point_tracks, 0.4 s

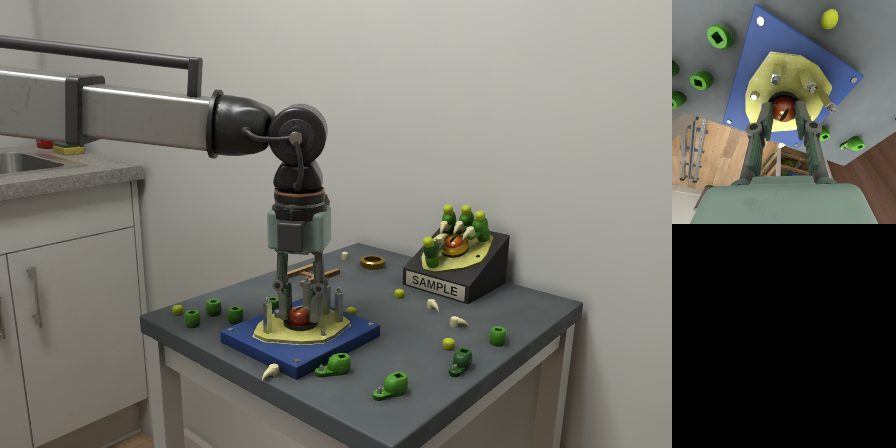R -46 110 802, -1 96 26, 98 6 -20, 28. Base. Camera 366, 1 -96 -27
0: (298.8, 218.2, 0.770)
1: (282.2, 304.6, 0.807)
2: (317.5, 307.8, 0.797)
base: (0.000, 0.000, 0.000)

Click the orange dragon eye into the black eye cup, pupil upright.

0: (299.3, 229.6, 0.774)
1: (285.9, 315.4, 0.810)
2: (313.8, 318.1, 0.802)
